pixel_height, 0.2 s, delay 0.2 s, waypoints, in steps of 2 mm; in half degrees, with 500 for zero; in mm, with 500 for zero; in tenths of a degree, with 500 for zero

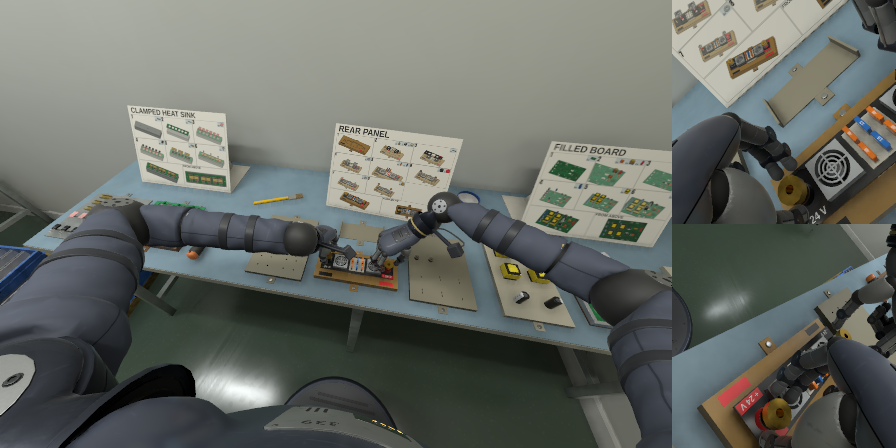R 153 563 336, 0 100 1, -98 0 -20, 31, tips 15 23 124, 24 69 125, 7 70 125, -10 40 66, -21 39 59. L -25 563 369, 0 100 -1, -33 -1 -94, 30, tips 15 -24 124, 24 -70 125, 6 -69 125, -10 -40 66, -22 -40 59. Base. Camera 1427, 0 76 66, 100 0 0

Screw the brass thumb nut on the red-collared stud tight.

R388263432500401500500t500500500i500500500r500500500l500500500 L327253432501432501499t500499500i500500500m500500500r500500500l500500499 B500500500
